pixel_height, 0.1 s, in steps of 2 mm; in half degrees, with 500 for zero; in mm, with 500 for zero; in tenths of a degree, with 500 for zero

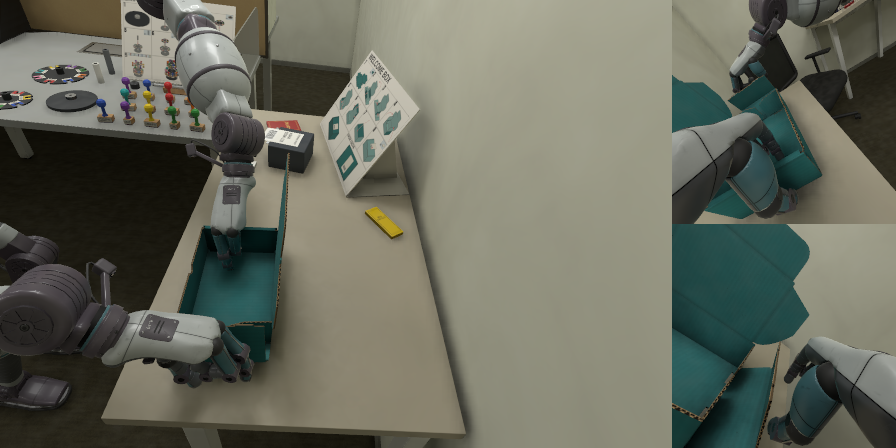R -118 569 261, 33 94 -6, 95 -33 1, 40, tips 22 17 153, 21 99 155, 9 54 92. L -165 613 558, 1 100 -4, -11 4 99, 30, tips 21 -24 153, 21 -94 154, 9 -55 82. Base. Camera 1384, 7 67 74, 99 -11 0

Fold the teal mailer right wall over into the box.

R221362405500502500499t500500500i500501500m500500500 L230255376504500501485t501494500i501506500m500500499 B500500500
